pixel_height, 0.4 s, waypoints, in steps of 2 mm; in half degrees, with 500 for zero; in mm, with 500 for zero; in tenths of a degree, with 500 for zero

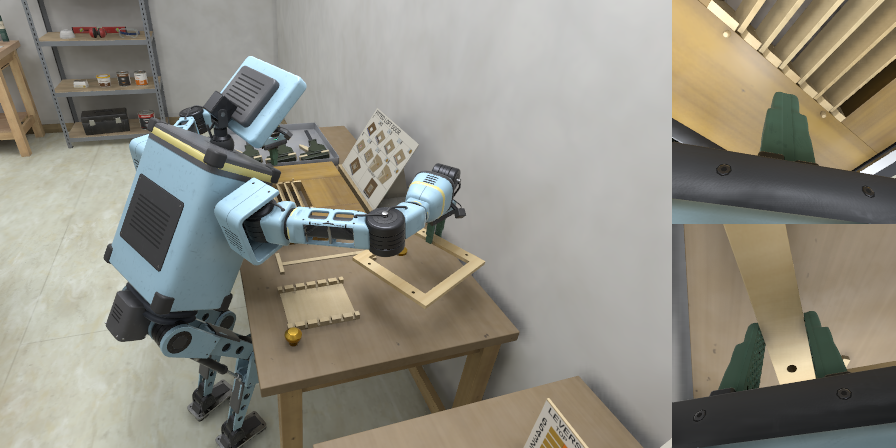R 335 761 1124, 0 100 0, -74 1 -67, 35. L -228 768 1649, 3 100 0, -71 2 -70, 0. Base. Camera 1712, 2 54 84, 100 -4 0

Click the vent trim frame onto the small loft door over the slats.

R415222490499443501490 L273160473500496503500 B500500500
